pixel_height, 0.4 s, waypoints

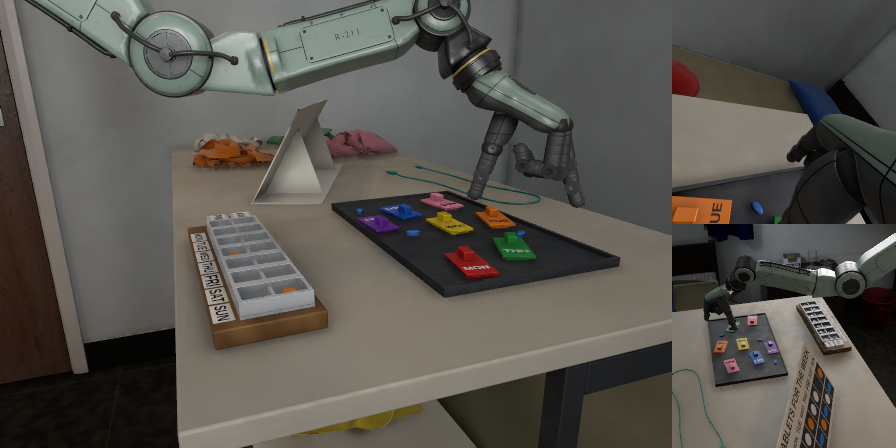R 256 157 652, 0 100 0, 90 -1 -43, 79, tips 20 -12 148, 20 120 150, 8 52 89, -13 48 80. Base. Camera 230, -1 29 96, 100 3 0

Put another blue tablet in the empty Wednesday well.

R525200060500499500489t499511501i500494500m500500500r500500500 B500500500
